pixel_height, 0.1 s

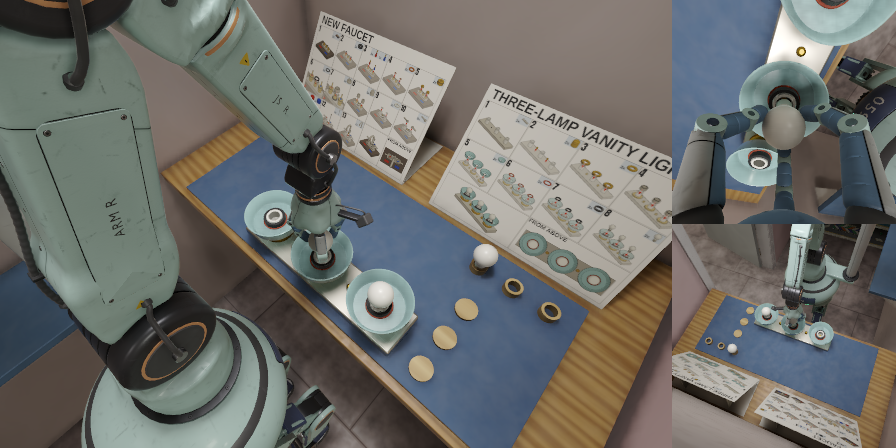R -57 594 370, -1 100 -1, -79 -1 -61, 42, tips 0 -29 146, 25 14 146, -25 15 146. Base. Camera 743, -4 82 57, 100 4 0

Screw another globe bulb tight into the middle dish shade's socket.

R320242141500500500485t500511496i485492494m515491493 B500500500
